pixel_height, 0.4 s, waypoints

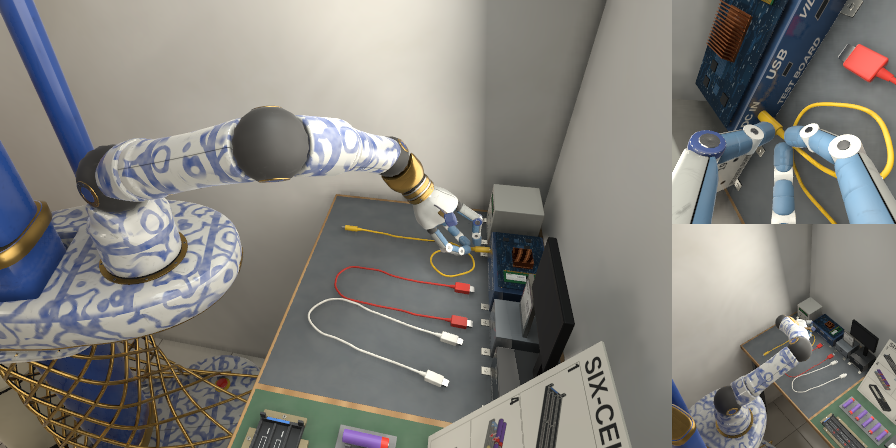R 246 610 702, 65 74 -16, -72 67 18, 9, tips 0 -18 146, 8 4 145, -9 5 145. Base. Camera 651, -2 62 79, 100 4 0

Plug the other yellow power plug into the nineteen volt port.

R464232069500490500506t500502501i506503502m495503502
